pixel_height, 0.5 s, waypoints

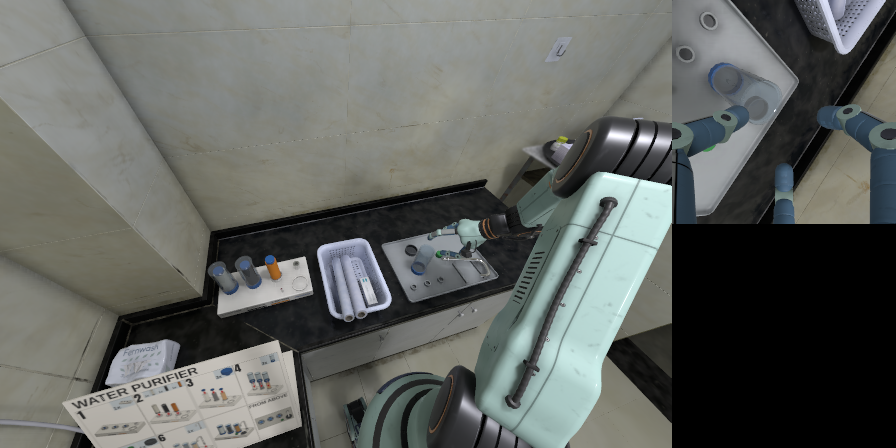R 362 620 486, -51 79 35, -33 -55 77, 66, tips 0 -42 146, 35 20 146, -35 20 146. Base. Head -16 48. Camera 827, 0 74 67, 100 0 0

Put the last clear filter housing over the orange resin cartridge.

R434241197496457455504t500499500i502501500m498501500 B500500500
